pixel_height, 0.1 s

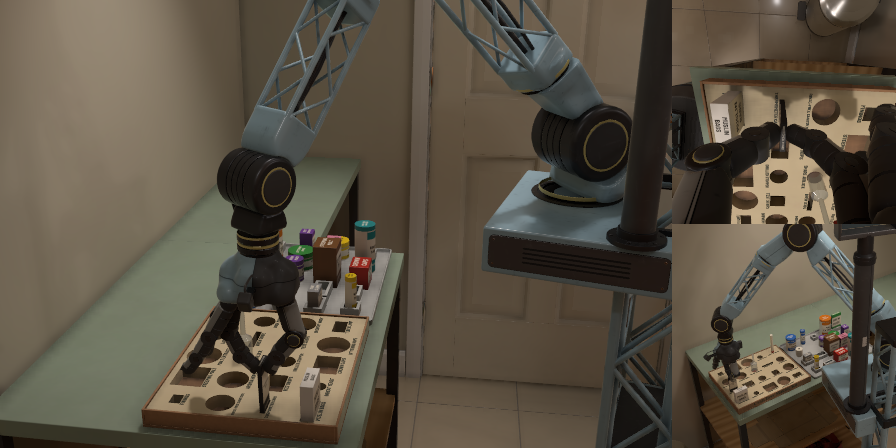R -116 608 1076, -2 100 0, -99 -2 17, 2, tips 0 -15 175, 30 102 174, 0 11 178, -30 95 177. Camera 717, 0 34 94, 100 1 0

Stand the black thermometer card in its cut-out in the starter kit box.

R260362103500500500498t500507497i500506496m500488495r500500500
